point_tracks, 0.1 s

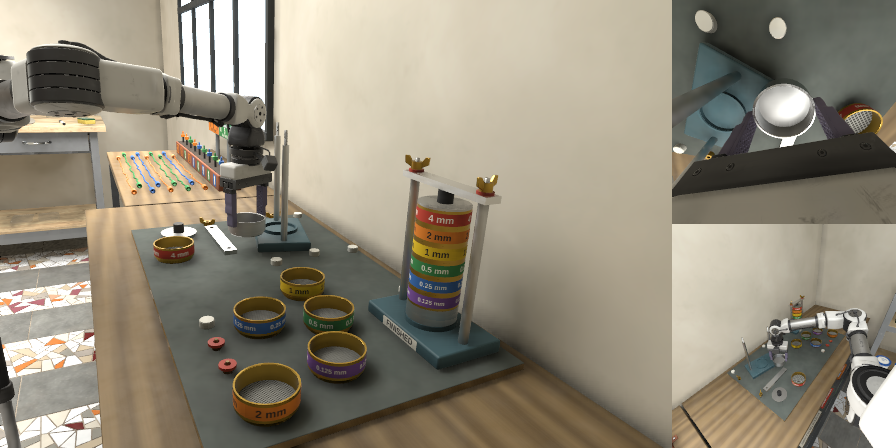R -194 -16 1038, -5 95 30, -56 22 -80, 79. Base. Camera 1264, 5 -95 -30
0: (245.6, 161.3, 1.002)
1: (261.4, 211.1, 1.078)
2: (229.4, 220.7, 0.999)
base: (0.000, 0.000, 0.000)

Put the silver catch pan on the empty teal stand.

0: (255.6, 157.0, 1.056)
1: (268.6, 205.0, 1.128)
2: (241.9, 213.0, 1.057)
